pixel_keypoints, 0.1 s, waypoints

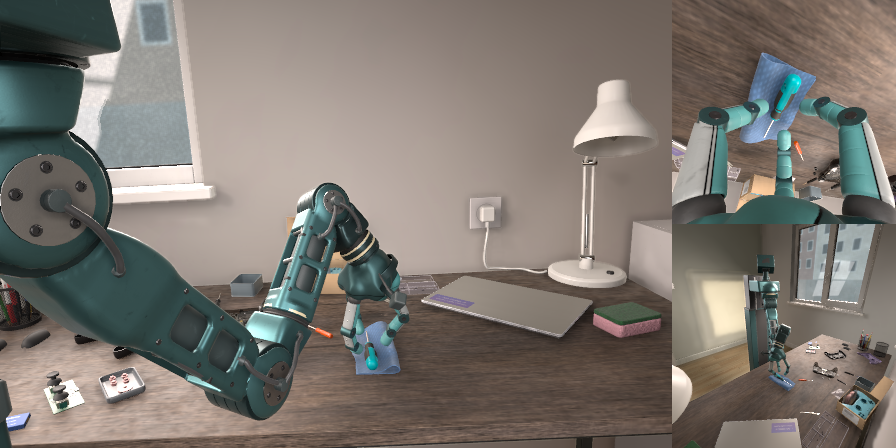R 54 191 778, 1 93 37, -99 -3 10, 43, tips 0 -30 153, 26 15 152, -26 15 152. Camera 397, -6 -98 -21

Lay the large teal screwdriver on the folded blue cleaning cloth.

R530531483553620499516621500t500499499i500500500m500499499
